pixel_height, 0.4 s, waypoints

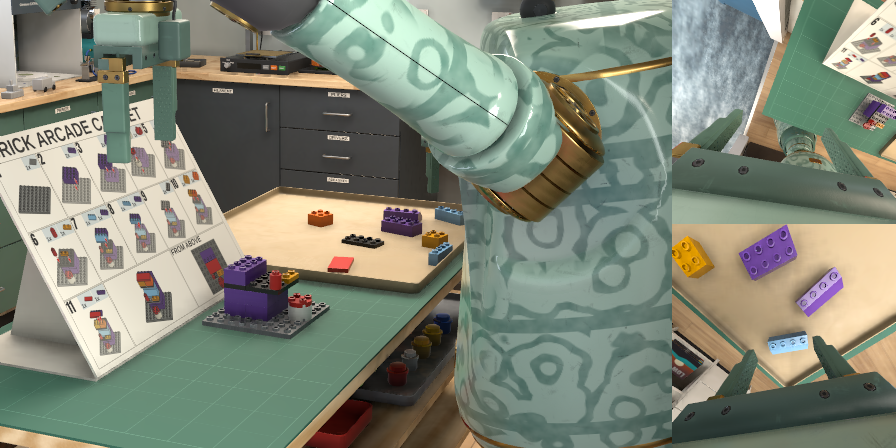R 208 436 1927, 0 100 0, -67 0 75, 77. L -183 193 1063, 0 100 0, 20 0 98, 110. Base. Camera 499, 0 25 97, 100 -1 0

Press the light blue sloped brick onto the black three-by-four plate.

R452193055501503500500 L142138306 B500500500
